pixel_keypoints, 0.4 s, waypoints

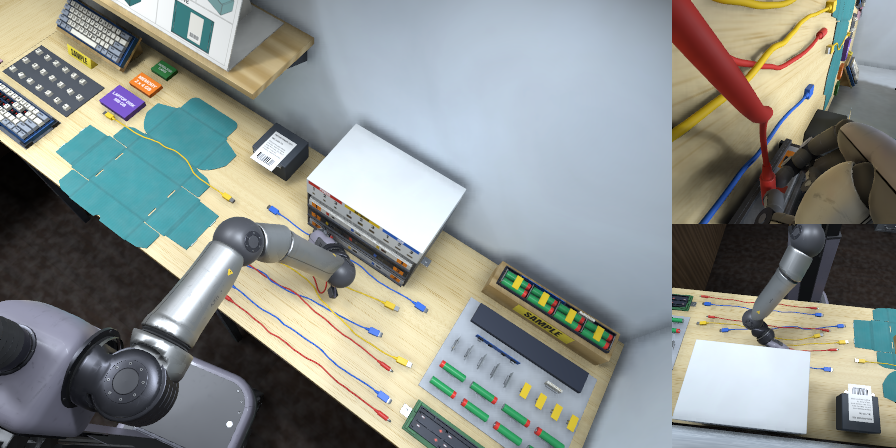R -21 37 1218, 32 -22 92, -86 -48 19, 1, tips 15 27 91, 16 44 93, 5 38 52, -9 37 47. Base. Camera 1130, 5 -45 -89

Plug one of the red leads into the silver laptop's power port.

R469539493494528492485518494t500492500i499512500m500499504r500498503 B499500500
